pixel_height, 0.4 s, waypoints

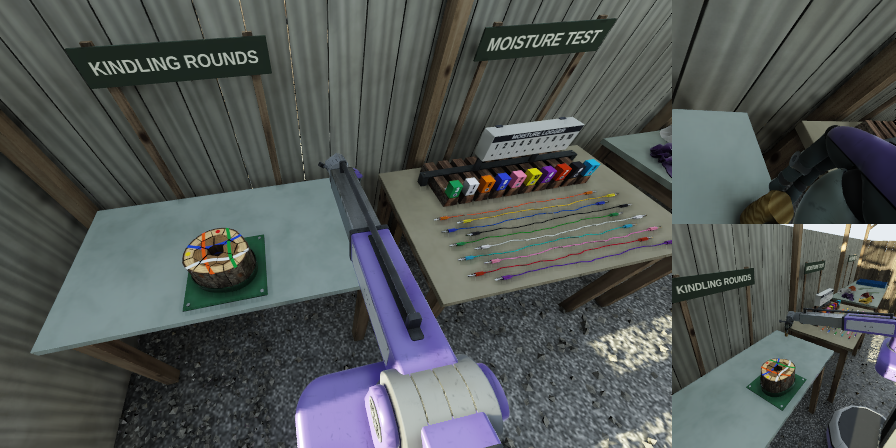R 58 821 903, 0 100 0, 61 0 79, 24, tips 14 26 122, 24 65 123, 6 65 123, -8 29 70, -17 31 62. Base. Head -12 50. Camera 874, 0 77 64, 100 0 0

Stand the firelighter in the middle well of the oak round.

R348182080500500500485t501508498i499495499m500498499r500500496l501500499
